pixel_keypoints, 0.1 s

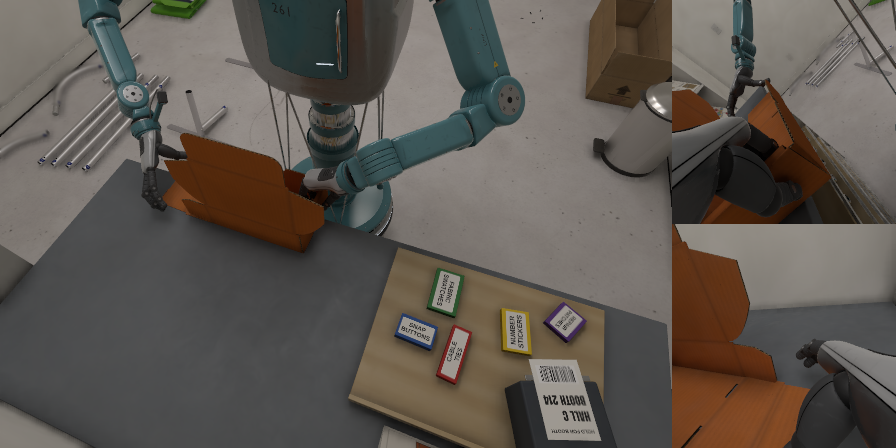R -351 -100 905, 74 54 39, -33 81 -49, 96, tips 15 -36 106, 21 130 107, 4 131 108. L -35 -44 855, -8 55 83, 95 31 -11, 3, tips 16 -38 124, 22 -56 125, 6 -57 124. Base. Camera 1499, -3 -53 -85

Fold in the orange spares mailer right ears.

R310391504370411503344466503t500500499i500500500m500500499 L487415500487471501480468500t505465481i497524488m499513494
